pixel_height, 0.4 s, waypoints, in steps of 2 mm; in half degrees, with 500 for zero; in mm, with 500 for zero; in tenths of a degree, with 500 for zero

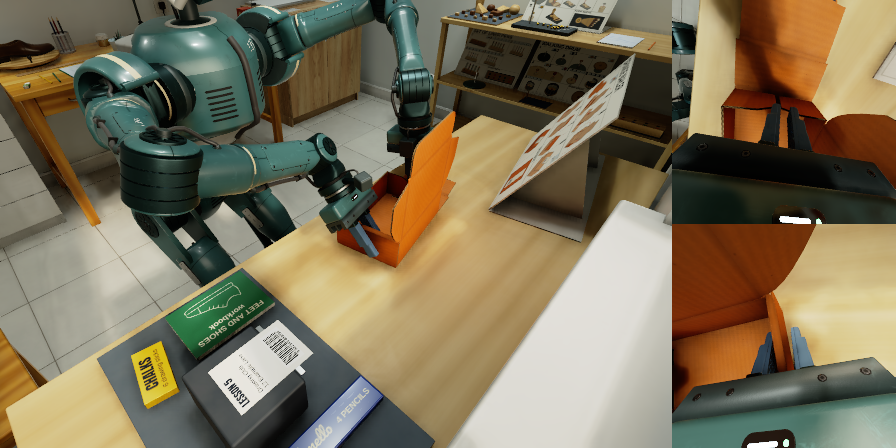R 69 503 529, 53 77 -35, -56 1 -83, 21. L 173 475 712, 12 99 -9, 83 -15 -53, 12. Base. Camera 1339, -1 64 76, 100 1 0

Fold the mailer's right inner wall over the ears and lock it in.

R374247416499501499486 L414182429501500501501 B500500500
